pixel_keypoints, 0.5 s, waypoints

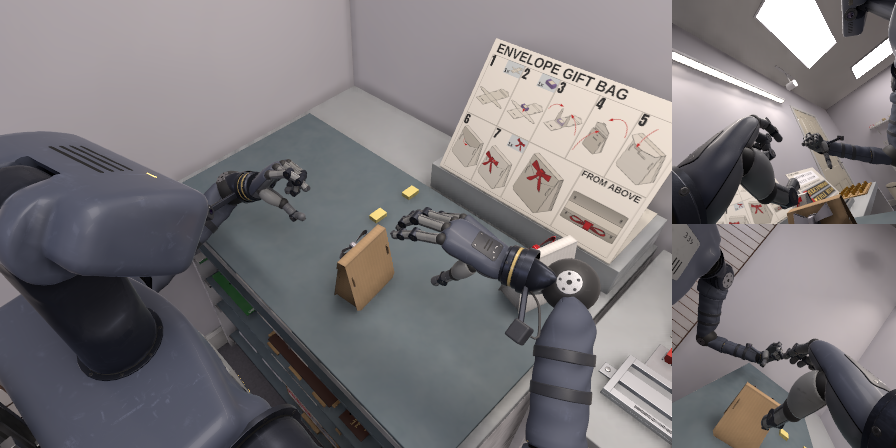R 132 51 785, -56 19 80, -61 -75 -25, 91, tips 15 -6 125, 21 100 125, 4 99 125, -12 100 122, -27 98 106. L -59 -38 913, 80 51 -31, -14 66 74, 40, tips 15 -9 117, 14 -85 118, 6 -43 74, -10 -40 66, -21 -39 60. Base. Camera 1652, -7 -69 -72

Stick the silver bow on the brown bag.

R644529489603585491562508490t500501500i500500500m500500500r500500500l500502499 L419421501466483499469452503t499499499i500500500m500500500r500500500l501500500 B500500500
